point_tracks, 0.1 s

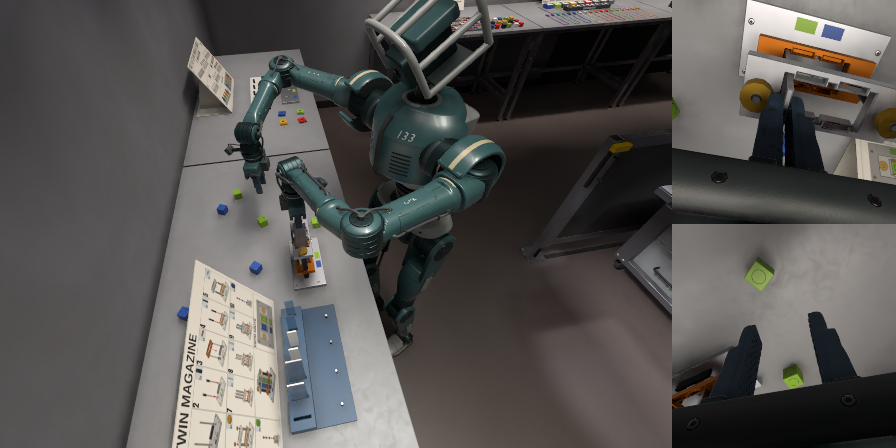R -261 -134 1137, 3 67 74, 7 -74 66, 40. L -116 -3 1018, 1 67 74, 19 73 -66, 4. Base. Camera 919, -1 -67 -74
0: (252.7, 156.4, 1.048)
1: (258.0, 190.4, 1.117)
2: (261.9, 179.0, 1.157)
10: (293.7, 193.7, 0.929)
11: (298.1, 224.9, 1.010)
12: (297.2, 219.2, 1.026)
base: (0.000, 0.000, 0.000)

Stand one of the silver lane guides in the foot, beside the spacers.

0: (252.6, 156.4, 1.048)
1: (258.0, 190.5, 1.117)
2: (261.9, 179.0, 1.157)
10: (293.7, 193.7, 0.928)
11: (298.1, 224.5, 1.011)
12: (297.3, 219.8, 1.024)
